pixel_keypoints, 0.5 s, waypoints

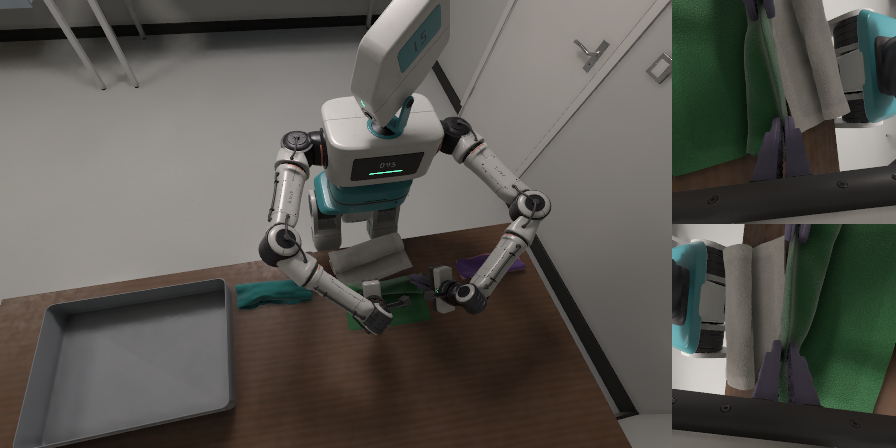R 109 210 1078, 3 -10 99, 13 99 9, 9. L 260 183 1102, -35 -5 93, -12 -99 -10, 5. Base. Camera 1888, 6 -51 -86

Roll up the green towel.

R536637497534603492534611495 L603616497579591492579597493 B500500500
